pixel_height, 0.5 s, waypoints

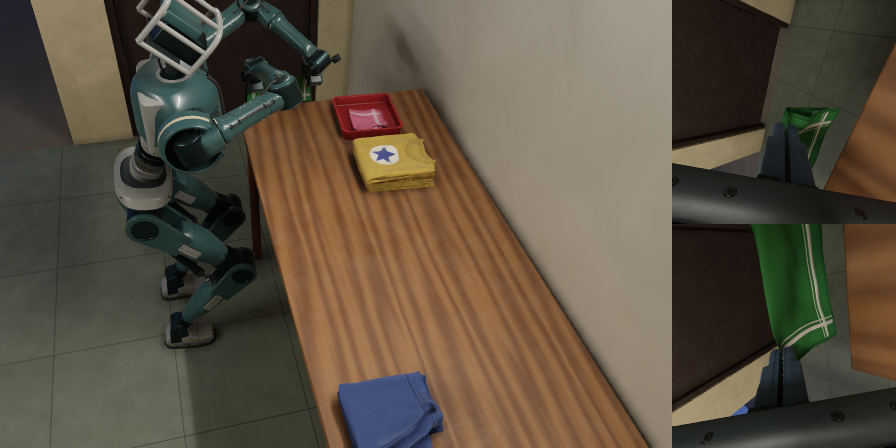R -240 1293 1982, -19 72 67, 20 70 -69, 2. L -42 1290 2042, -21 70 68, 20 71 -67, 2. Base. Camera 1384, 3 71 70, 100 -5 0

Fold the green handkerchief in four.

R251086084501500500498 L307078085500500500498
